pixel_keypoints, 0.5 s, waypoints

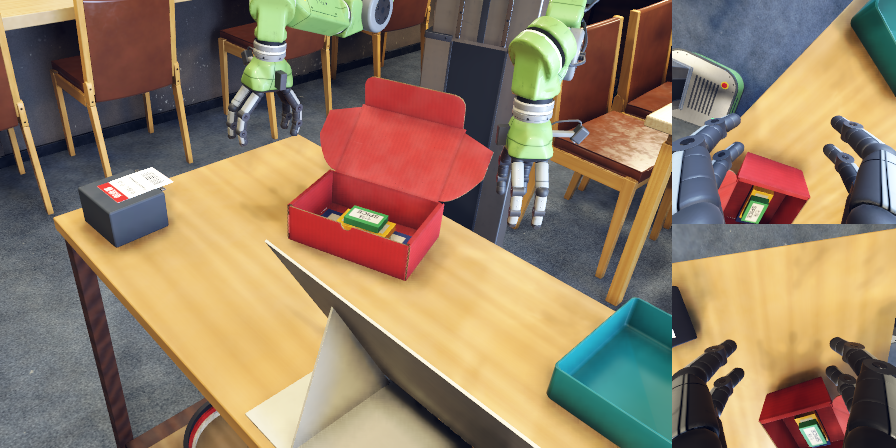R -141 -184 1230, -12 84 53, 79 -25 57, 104, tips 19 -61 147, 18 60 147, -18 58 147, -18 -57 147. L 303 -36 1039, 0 87 49, -7 48 -87, 101, tips 19 60 147, 18 -57 147, -18 -56 146, -18 56 146. Base. Camera 672, 4 -83 -56

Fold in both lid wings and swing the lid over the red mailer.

R446263517415354517461345513t500507500i500494500m500493500r500509500 L690349528688469528676433515t500492500i500509500m500511500r500490500 B500500500
